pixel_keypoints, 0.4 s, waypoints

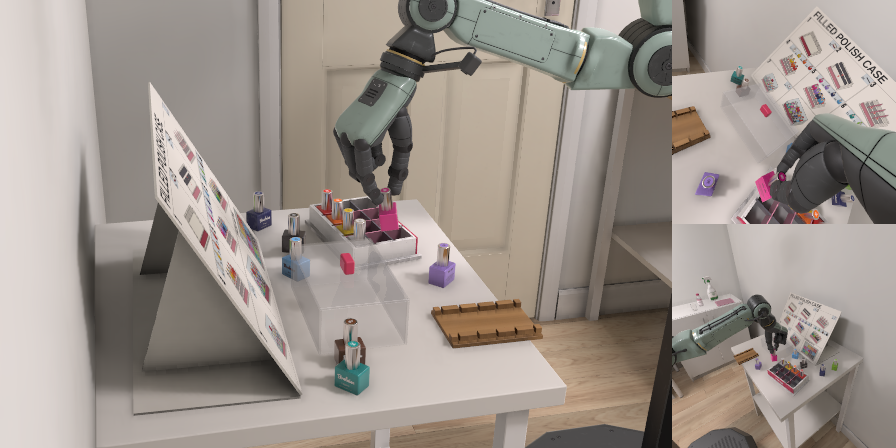R 68 -50 1319, 14 85 50, -81 39 -43, 5, tips 19 39 149, 21 70 151, 8 54 76, -13 52 67. Base. Camera 632, 2 -91 -42

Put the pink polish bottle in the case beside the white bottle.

R531334507543437514536448513t501508498i501491497m500499500r500499501 B500500500
